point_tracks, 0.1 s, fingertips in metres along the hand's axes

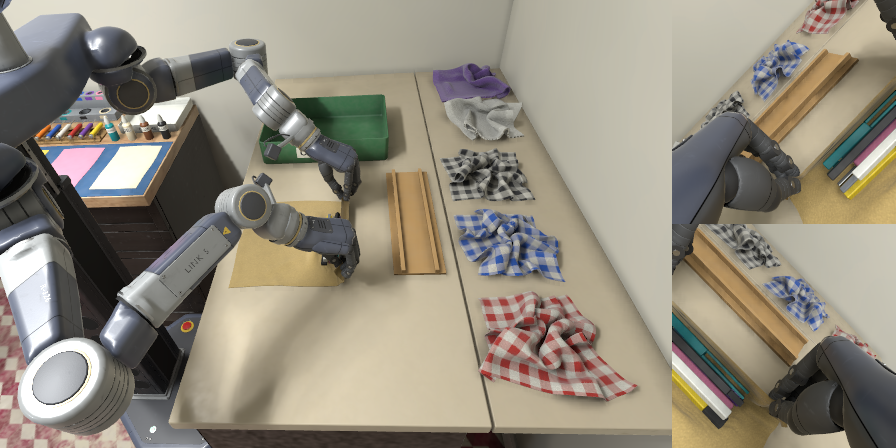R 10 69 782, 22 67 71, 95 -31 0, 0, tips 15 40 125, 21 51 126, 3 48 125, -13 46 122, -28 49 109. L 20 -67 923, 21 73 65, -93 -5 36, 0, tips 17 -38 125, 22 -51 126, 8 -49 126, -13 -46 122, -28 -48 109. Base. Camera 641, -7 -72 -70
0: (325.3, 216.2, 0.697)
1: (335.4, 261.5, 0.782)
2: (345.5, 258.3, 0.782)
3 thumb: (0.015, 0.040, 0.125)
4 index: (0.021, 0.051, 0.126)
5 middle: (0.003, 0.048, 0.125)
6 ring: (-0.013, 0.046, 0.122)
7 little: (-0.028, 0.049, 0.109)
10: (332.4, 146.9, 0.845)
11: (339.9, 192.7, 0.927)
12: (348.4, 192.9, 0.919)
13 thumb: (0.017, -0.038, 0.125)
14 index: (0.022, -0.051, 0.126)
15 middle: (0.008, -0.049, 0.126)
16 ring: (-0.013, -0.046, 0.122)
17 little: (-0.028, -0.048, 0.109)
base: (0.000, 0.000, 0.000)

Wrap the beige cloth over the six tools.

0: (318.4, 216.1, 0.696)
1: (331.4, 261.2, 0.780)
2: (341.4, 257.7, 0.780)
3 thumb: (0.020, 0.080, 0.102)
4 index: (0.019, 0.027, 0.114)
5 middle: (0.005, 0.036, 0.119)
6 ring: (-0.013, 0.047, 0.122)
10: (327.2, 145.5, 0.847)
11: (337.0, 191.4, 0.927)
12: (345.3, 191.4, 0.920)
13 thumb: (0.020, -0.080, 0.102)
14 index: (0.018, -0.026, 0.113)
15 middle: (0.005, -0.038, 0.119)
17 little: (-0.028, -0.049, 0.109)
